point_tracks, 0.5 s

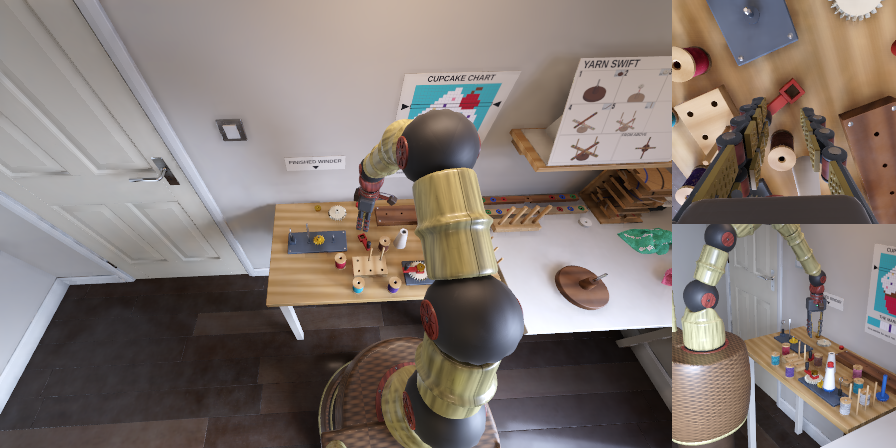R 107 -7 1025, -1 56 83, 30 -79 54, 34. Base. Camera 977, 0 -57 -82
0: (366.4, 201.3, 0.926)
1: (361.3, 226.8, 1.011)
2: (364.7, 215.7, 1.040)
base: (0.000, 0.000, 0.000)

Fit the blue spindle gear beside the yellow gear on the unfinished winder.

0: (404.9, 197.6, 0.918)
1: (396.7, 223.6, 1.002)
2: (399.2, 212.5, 1.031)
